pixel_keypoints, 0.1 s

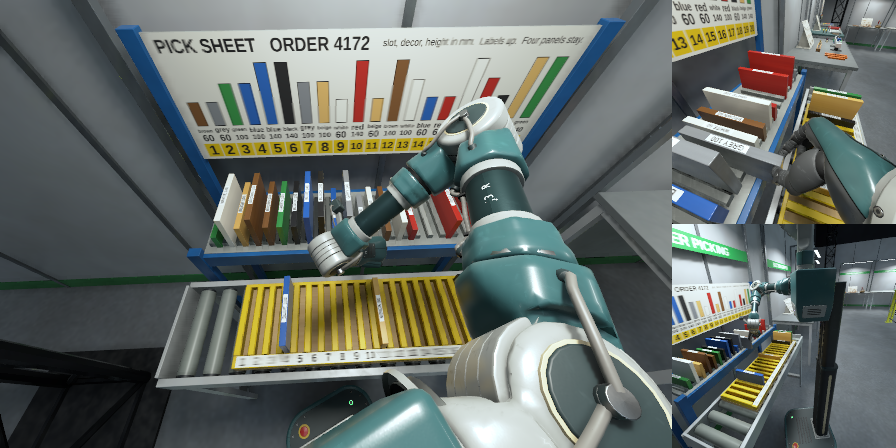R 85 59 689, -3 8 100, 100 -3 3, 7, tips 16 31 124, 16 59 125, 6 45 64, -10 42 57, -22 41 51. Base. Head -26 52. Camera 1578, 0 -61 -79

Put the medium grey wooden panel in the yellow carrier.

R538536475527542477534541477t501519494i503482493m500500500r500500500l500500500 B500500500 E501499
